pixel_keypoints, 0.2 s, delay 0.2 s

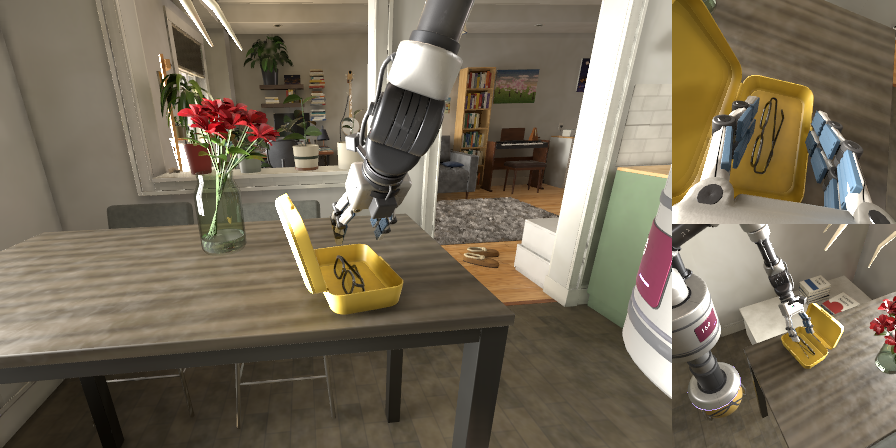R 43 5 610, -16 51 84, 96 -10 25, 67. Camera 321, -2 -95 -31

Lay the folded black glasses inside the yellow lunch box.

R571405423518478431576470442
